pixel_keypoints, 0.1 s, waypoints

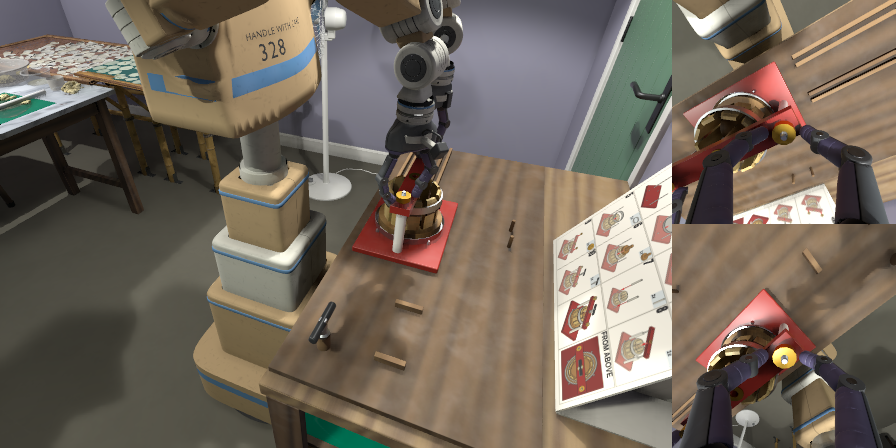R 126 -56 745, -1 79 61, -92 23 -31, 36, tips 0 -27 146, 0 26 147. L 203 -169 892, 0 79 61, 74 -41 54, 36, tips 0 27 146, 0 -26 147. Base. Camera 1394, 0 -79 -61

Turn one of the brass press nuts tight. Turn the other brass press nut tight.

R574365500571442517561466482t500500500i500500500 L598307500588377511591395489t500500500i500499500 B500500499
